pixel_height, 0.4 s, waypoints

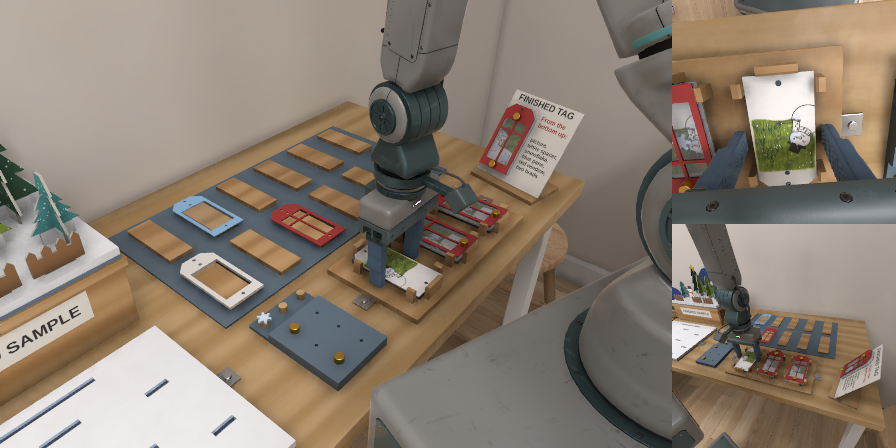R 82 472 576, 0 100 1, -65 1 -76, 68. Base. Camera 496, 0 58 82, 100 -1 0

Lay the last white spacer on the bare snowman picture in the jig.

R390250043500500500500 B500500500
